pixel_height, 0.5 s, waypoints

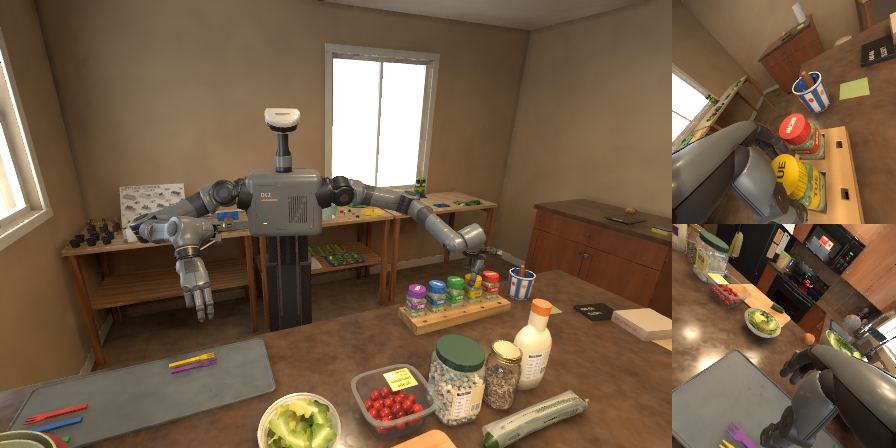R -354 498 762, 1 100 -1, 47 -1 -88, 70, tips 17 3 124, 27 90 125, 6 90 125, -13 40 67. L 528 572 1088, -1 100 -1, -55 -1 -84, 70, tips 17 -3 124, 27 -90 125, 6 -90 125, -13 -40 67. Base. Camera 701, 0 32 95, 100 -1 0

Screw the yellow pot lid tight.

R203306204500500500501t500500500i500500500m500500500r500500500 L474276130499500499486t500493500i500509500m500509500r500500500 B500500500
